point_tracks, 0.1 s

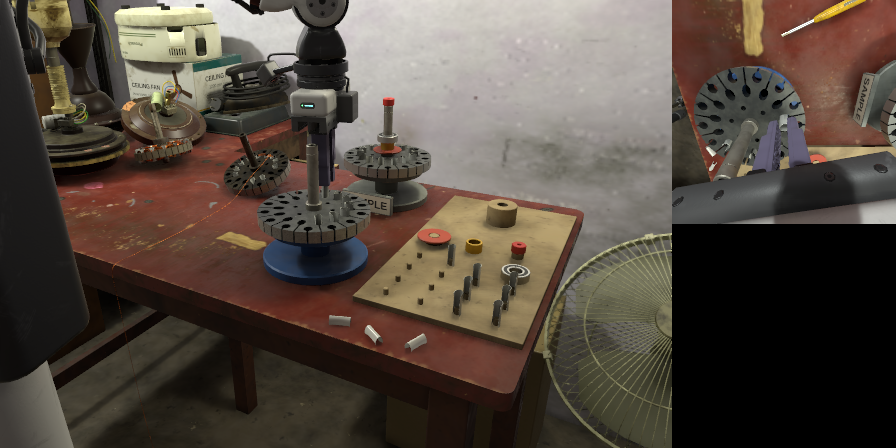R -15 -68 755, 2 91 40, 29 -39 87, 10. Base. Camera 354, -1 -91 -41
0: (320.7, 85.2, 0.706)
1: (320.3, 177.1, 0.742)
2: (327.1, 170.2, 0.768)
base: (0.000, 0.000, 0.000)

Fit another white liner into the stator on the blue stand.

0: (320.8, 89.9, 0.709)
1: (320.6, 181.1, 0.745)
2: (327.0, 174.5, 0.770)
